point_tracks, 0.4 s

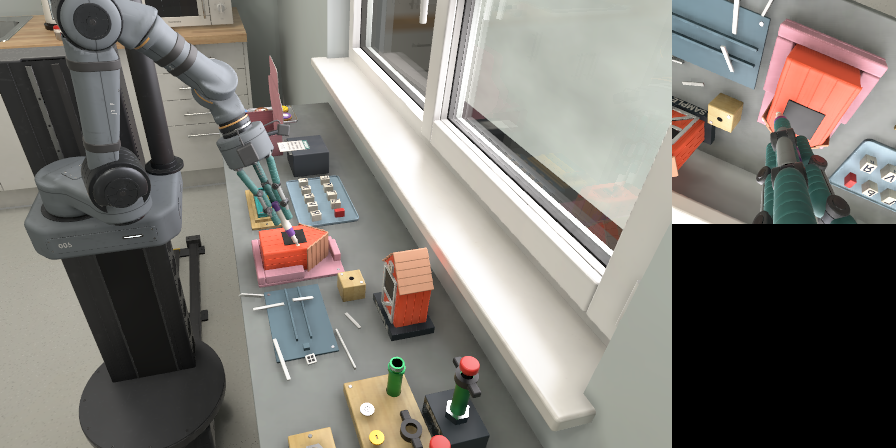R -118 -19 1039, 38 83 40, -88 20 42, 16. Camera 1557, 1 -81 -58
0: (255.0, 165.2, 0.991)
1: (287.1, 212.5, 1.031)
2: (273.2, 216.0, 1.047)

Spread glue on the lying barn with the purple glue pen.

0: (264.0, 160.1, 0.992)
1: (294.1, 208.0, 1.034)
2: (283.0, 210.8, 1.046)
